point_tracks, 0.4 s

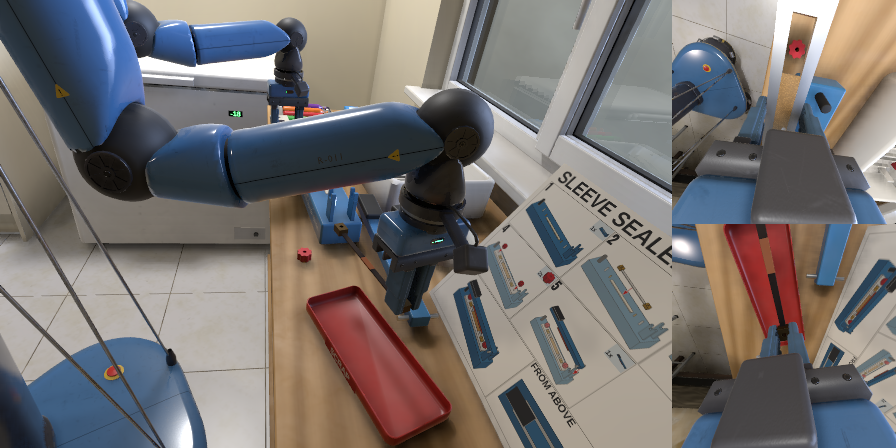R 85 94 505, -12 83 54, 89 -15 42, 15. L -127 -234 1010, -11 83 54, 96 -5 27, 47. Base. Camera 1255, 11 -83 -54
0: (425.2, 218.0, 0.440)
1: (390.6, 300.5, 0.497)
2: (413.5, 294.2, 0.512)
10: (287.2, 82.5, 0.945)
11: (298.2, 131.1, 1.019)
12: (271.7, 130.7, 1.001)
base: (0.000, 0.000, 0.000)

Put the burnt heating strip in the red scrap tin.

0: (435.6, 299.4, 0.422)
1: (404.5, 373.2, 0.483)
2: (417.6, 367.9, 0.492)
10: (287.2, 82.3, 0.944)
11: (296.2, 130.8, 1.017)
12: (273.7, 130.5, 1.002)
